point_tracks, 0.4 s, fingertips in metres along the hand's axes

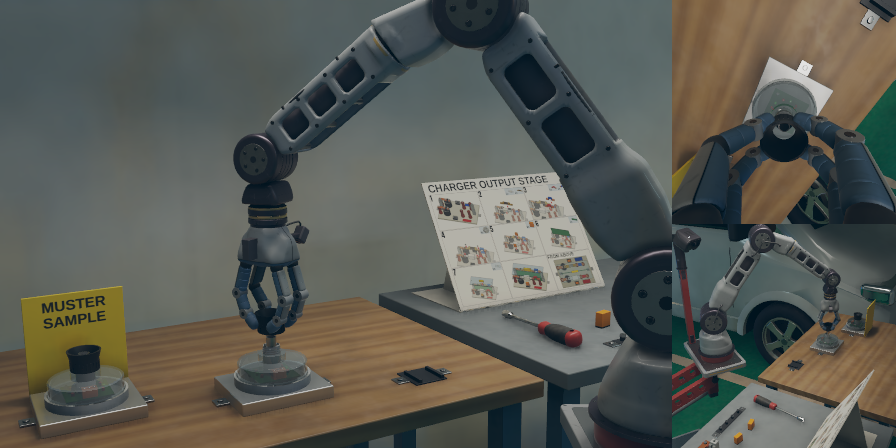R -101 148 1181, 1 99 17, 82 8 -57, 19, tips 19 -17 146, 18 18 146, -18 17 146, -18 -17 146. Base. Camera 455, -2 -99 -16
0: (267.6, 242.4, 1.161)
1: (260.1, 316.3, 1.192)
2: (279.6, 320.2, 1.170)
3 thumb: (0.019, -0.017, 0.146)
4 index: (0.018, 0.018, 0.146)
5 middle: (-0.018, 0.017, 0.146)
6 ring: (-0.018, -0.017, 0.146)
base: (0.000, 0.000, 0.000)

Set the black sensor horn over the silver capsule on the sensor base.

0: (267.9, 244.9, 1.162)
1: (263.9, 319.5, 1.188)
2: (276.1, 322.0, 1.174)
3 thumb: (0.018, -0.003, 0.140)
4 index: (0.018, -0.006, 0.136)
5 middle: (-0.018, -0.005, 0.136)
6 ring: (-0.018, 0.007, 0.136)
